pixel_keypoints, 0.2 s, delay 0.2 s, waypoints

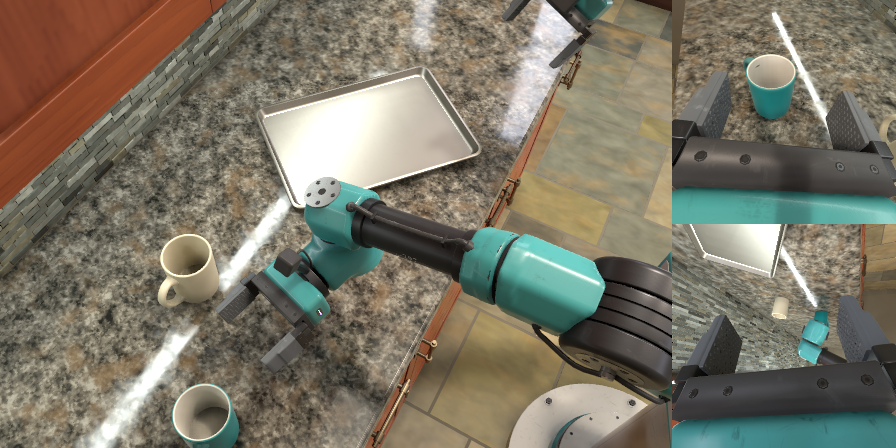R 309 -290 940, -54 59 60, 64 75 -16, 94. L -115 149 817, -71 67 -21, -66 -54 52, 94. Camera 914, 0 -56 -83

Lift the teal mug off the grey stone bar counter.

R758131500672181500723258500 L446583515365659495430724525
